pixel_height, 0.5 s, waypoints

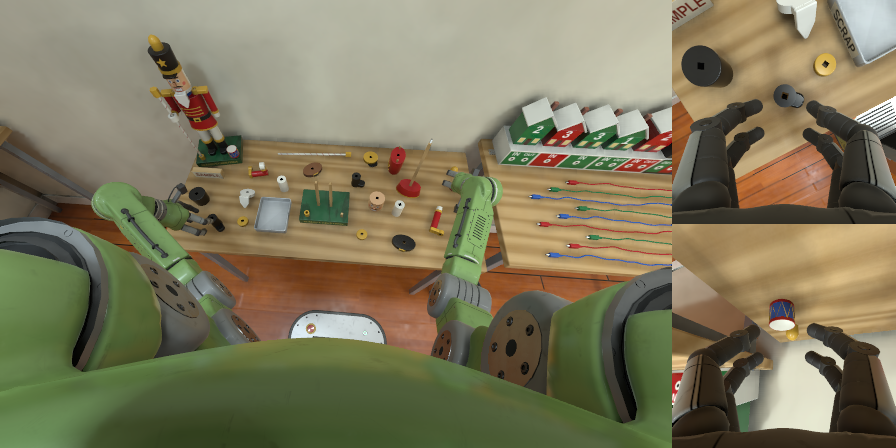R 440 735 514, 25 72 64, -93 0 37, 51, tips 18 -34 146, 18 34 146, -18 34 146, -18 -34 146. L -437 719 352, 19 94 28, 83 0 -56, 48, tips 18 32 147, 18 -32 146, -18 -32 146, -18 32 146. Base. Camera 805, 0 90 43, 100 0 0

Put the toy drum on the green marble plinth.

R459180052501503500501t500500500i500500500m500500500r500500500 L198220086500500500501t500500500i500500500m500500500r500500500 B500500500
